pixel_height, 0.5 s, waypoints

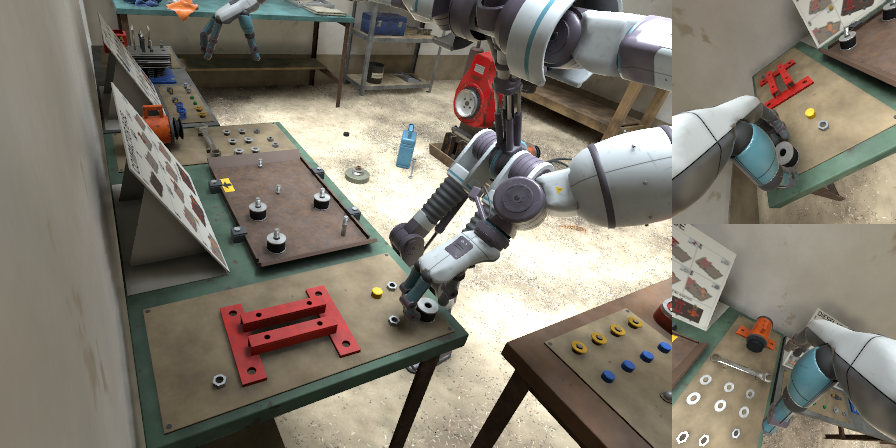R -271 350 1341, 0 100 0, -95 0 -31, 119, tips 21 -14 152, 30 130 154, 6 130 155. L 250 575 590, 0 100 0, 90 0 45, 56, tips 22 -20 153, 34 -96 155, 9 -96 154. Base. Camera 608, 7 57 82, 99 -12 0

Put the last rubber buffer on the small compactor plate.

R231053258t500500500i500500500m500500500 L427304029500500500492t500495500i500504500m500504500
